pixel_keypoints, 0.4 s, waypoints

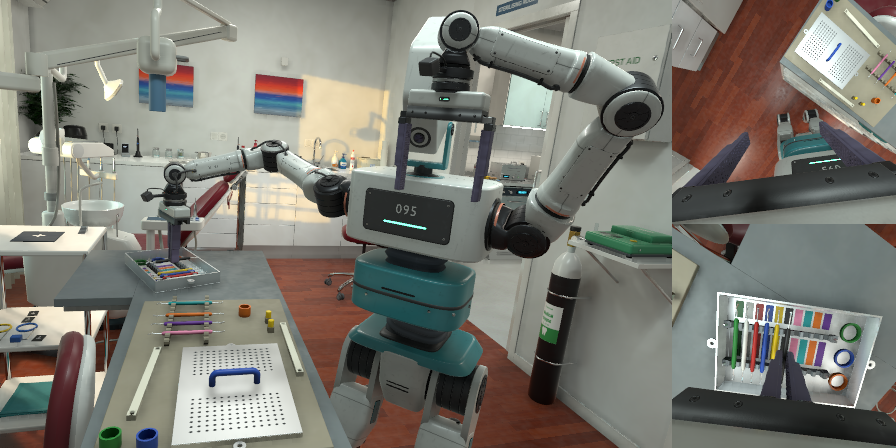R -495 103 1395, -9 97 21, -63 -22 75, 7. L 178 -62 809, -9 97 22, -86 -18 48, 128. Base. Camera 497, 9 -97 -21

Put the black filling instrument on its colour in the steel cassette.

R339493500340551503337549498 L609343500 B500500500
